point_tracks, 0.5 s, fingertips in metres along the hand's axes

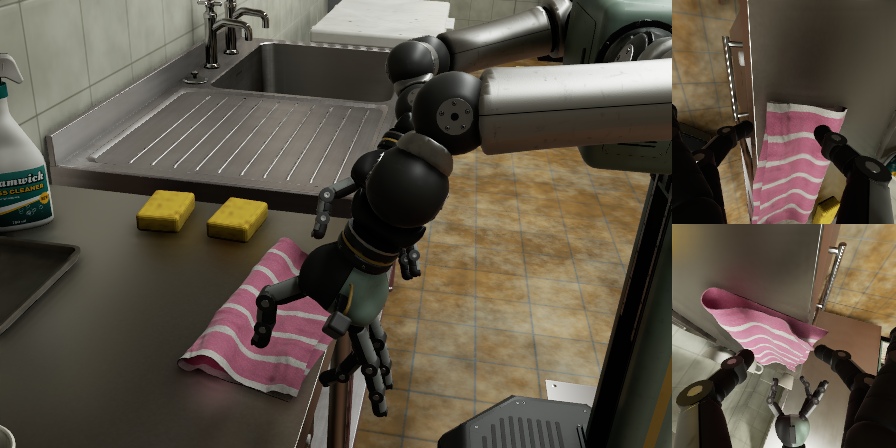R 15 27 1015, -48 85 -21, 87 50 3, 64, tips 0 -42 145, 23 102 129, 0 41 146, -23 102 129. L -42 141 770, -46 76 46, -86 -50 -4, 65, tips 0 42 145, 23 -103 129, 0 -41 147, -23 -103 129. Camera 529, 4 -89 -45
0: (384.5, 172.0, 1.040)
1: (319.6, 227.5, 1.013)
2: (370.8, 257.0, 1.016)
3 thumb: (0.000, -0.042, 0.145)
4 index: (0.023, 0.102, 0.129)
5 middle: (0.000, 0.041, 0.146)
6 ring: (-0.023, 0.102, 0.129)
10: (348.7, 273.4, 0.715)
11: (262.2, 333.9, 0.768)
12: (330.1, 373.0, 0.772)
13 thumb: (0.000, 0.042, 0.145)
14 index: (0.023, -0.103, 0.129)
15 middle: (0.000, -0.041, 0.147)
16 ring: (-0.023, -0.103, 0.129)

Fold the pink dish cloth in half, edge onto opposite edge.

0: (369.5, 157.7, 1.033)
1: (304.1, 218.5, 1.010)
2: (373.5, 246.6, 1.006)
3 thumb: (0.000, -0.053, 0.145)
5 middle: (0.000, 0.052, 0.146)
6 ring: (-0.023, 0.102, 0.130)
10: (321.1, 250.4, 0.713)
11: (241.3, 321.3, 0.770)
12: (331.8, 358.9, 0.767)
13 thumb: (0.000, 0.053, 0.145)
14 index: (0.023, -0.102, 0.129)
15 middle: (0.000, -0.051, 0.147)
